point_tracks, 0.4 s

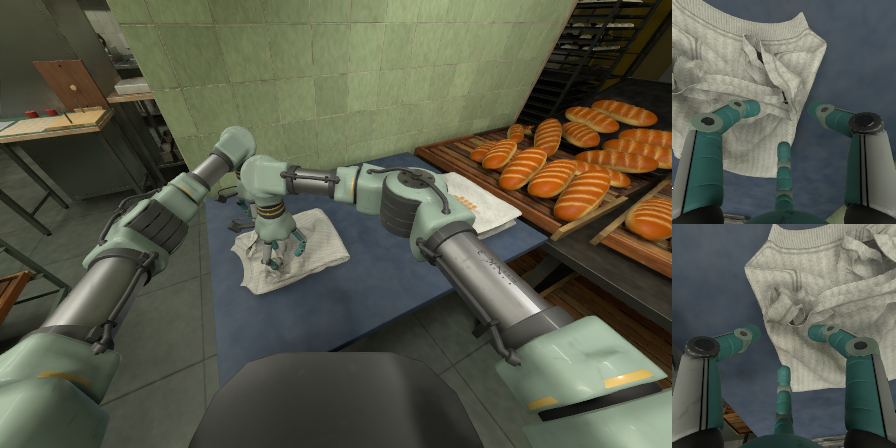R -143 80 601, -1 73 68, 33 -64 69, 62, tips 0 -39 147, 34 20 147, -33 19 147. L -240 -21 717, 0 74 68, -94 -22 24, 62, tips 0 39 147, 34 -19 147, -34 -20 147. Base. Head 0 42. Camera 564, 0 -74 -67
0: (273.5, 219.8, 0.519)
1: (273.6, 264.8, 0.572)
2: (288.7, 242.3, 0.629)
3: (0.000, -0.039, 0.147)
4: (0.034, 0.020, 0.147)
5: (-0.033, 0.019, 0.147)
10: (250.3, 184.3, 0.636)
11: (249.0, 213.6, 0.727)
12: (271.2, 219.1, 0.707)
13: (0.000, 0.039, 0.147)
14: (0.034, -0.019, 0.147)
15: (-0.034, -0.020, 0.147)
base: (0.000, 0.000, 0.000)
head: (0.000, 0.735)

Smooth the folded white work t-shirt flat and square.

0: (295.2, 217.3, 0.551)
1: (293.4, 260.2, 0.604)
2: (306.1, 239.1, 0.661)
5: (-0.034, 0.020, 0.147)
10: (267.8, 187.3, 0.657)
11: (264.3, 215.3, 0.748)
12: (286.4, 220.8, 0.728)
14: (0.035, -0.020, 0.146)
15: (-0.035, -0.020, 0.147)
